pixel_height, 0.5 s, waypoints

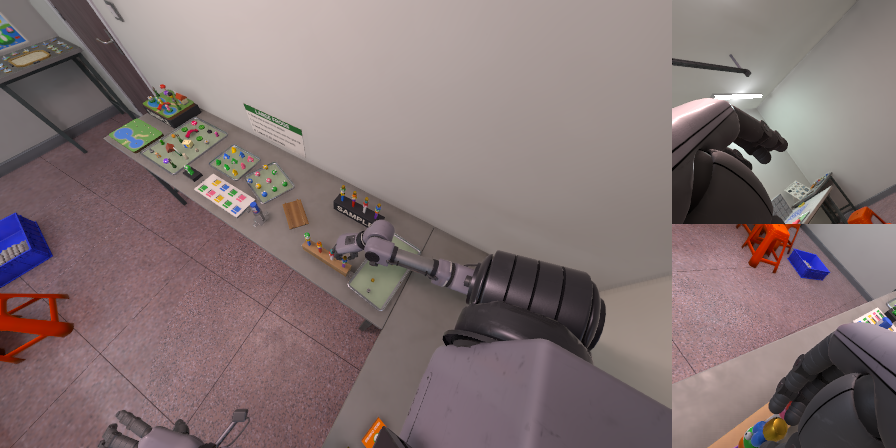R 36 821 323, 0 100 0, -99 0 14, 21, tips 15 29 124, 22 65 125, 5 65 125, -11 40 66, -27 37 59. L -378 599 -125, -77 61 19, 58 79 -19, 96, tips 15 12 123, 26 -105 124, 5 -106 125, -16 -106 122, -40 -102 103. Base. Camera 983, 0 87 50, 100 0 0

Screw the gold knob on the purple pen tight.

R344256162500500500485t500505500i500492500m500489500r500500500l500500500 L150423384 B500500500
